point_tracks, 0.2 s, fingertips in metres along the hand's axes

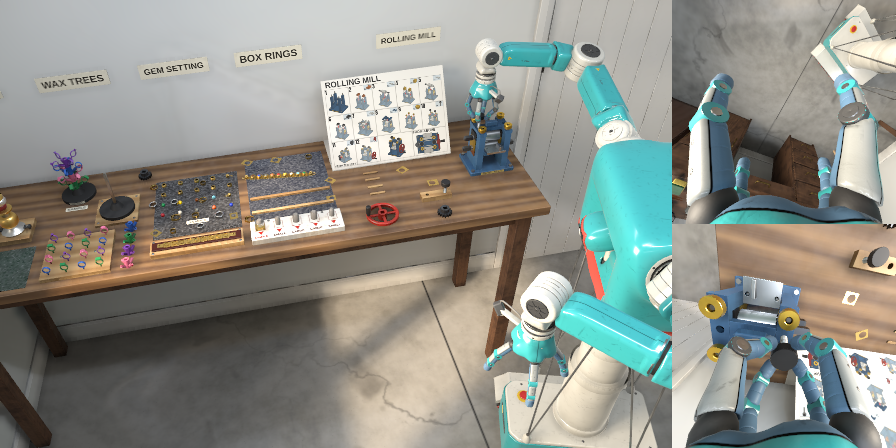R 461 -346 1927, 4 75 67, -91 -25 33, 27, tips 0 -19 124, 19 0 124, 0 21 124, -22 0 123. L 374 285 1188, 4 74 67, 13 -67 73, 126, tips 0 73 123, 73 0 123, 0 -73 123, -73 0 123. Base. Camera 1252, -5 -74 -67
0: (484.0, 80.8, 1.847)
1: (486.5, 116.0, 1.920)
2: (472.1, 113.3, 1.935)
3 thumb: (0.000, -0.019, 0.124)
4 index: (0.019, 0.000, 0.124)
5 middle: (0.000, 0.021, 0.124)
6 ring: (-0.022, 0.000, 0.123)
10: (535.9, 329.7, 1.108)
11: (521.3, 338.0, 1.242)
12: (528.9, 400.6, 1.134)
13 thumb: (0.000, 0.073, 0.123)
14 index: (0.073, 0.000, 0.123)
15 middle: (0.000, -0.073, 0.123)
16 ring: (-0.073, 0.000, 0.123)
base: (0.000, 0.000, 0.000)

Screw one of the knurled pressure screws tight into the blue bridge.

0: (483.8, 80.7, 1.848)
1: (482.6, 116.5, 1.919)
2: (475.5, 112.9, 1.936)
3 thumb: (0.000, -0.006, 0.117)
4 index: (0.001, 0.000, 0.114)
5 middle: (0.000, 0.002, 0.114)
6 ring: (-0.001, 0.000, 0.114)
10: (535.9, 329.6, 1.108)
11: (521.3, 337.9, 1.242)
12: (528.9, 400.5, 1.134)
